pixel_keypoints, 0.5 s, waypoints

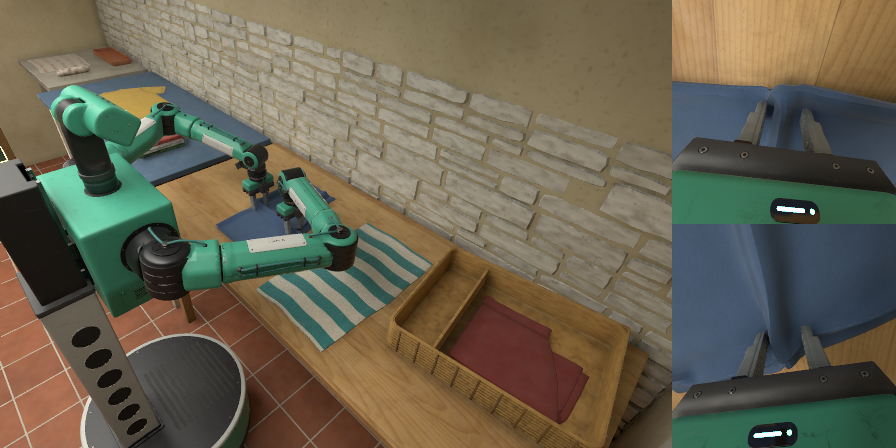R -151 17 1422, -4 78 62, 72 -41 56, 43. L -291 -75 1530, -3 78 62, 72 -41 56, 42. Base. Camera 915, 4 -78 -62

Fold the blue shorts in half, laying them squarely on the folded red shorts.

R457466502452511504463502499 L421431502430467500418474504 B500500500
